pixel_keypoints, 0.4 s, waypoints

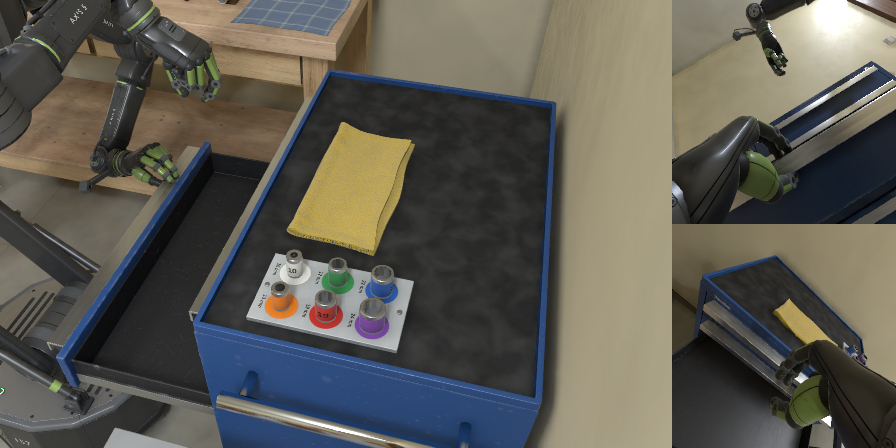R -242 -227 1111, 0 72 70, 98 12 -12, 23, tips 15 28 124, 23 66 125, 6 65 125, -10 40 65, -21 39 59. L -369 -95 1451, 83 54 -12, -26 57 78, 18, tips 17 -30 124, 24 -63 125, 7 -63 124, -10 -42 56, -22 -42 51. Base. Camera 1674, 0 -72 -70

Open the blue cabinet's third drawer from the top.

R348204501349299500370303501t500500500m500500500r500500500l500500499 L288389502330436500331426508t502468486i497517494m499513494r500500500l500500500 B500500500
